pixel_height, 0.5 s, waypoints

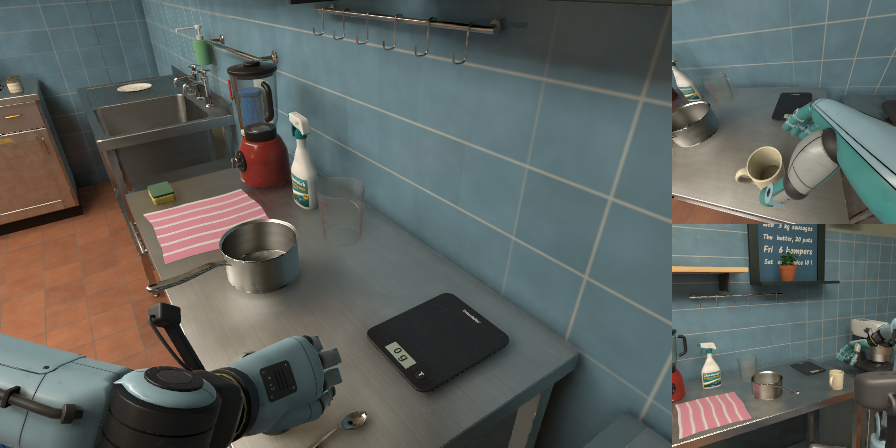R -104 462 401, -28 77 57, 90 1 43, 102, tips 18 -4 148, 25 116 149, 5 116 149, -15 117 145, -33 117 126. Camera 623, -2 51 86, 100 4 0

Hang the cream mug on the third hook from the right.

R269381092501499500501t500500500i500500500m500500500r500500500l500500500
